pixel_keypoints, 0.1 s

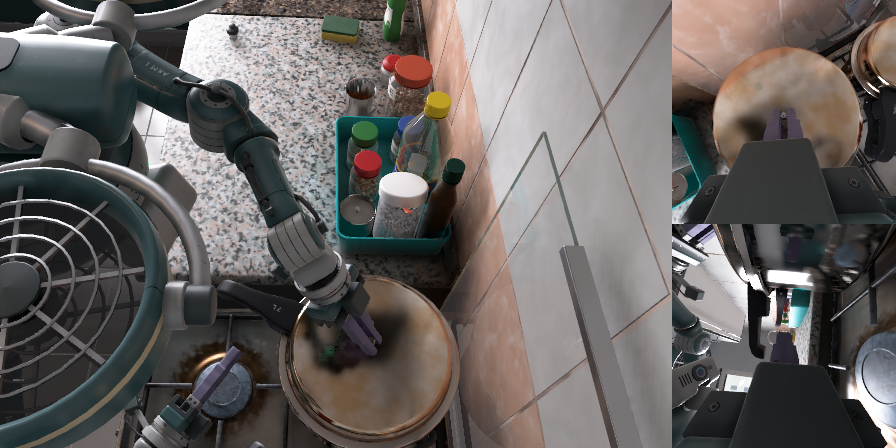R -168 217 896, 58 -71 39, 0 49 87, 0. L 51 174 801, 44 67 60, -43 74 -51, 8. Camera 1016, 5 -54 -84

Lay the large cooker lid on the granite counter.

R347787500396692497399698502 L498601494531682498537664493
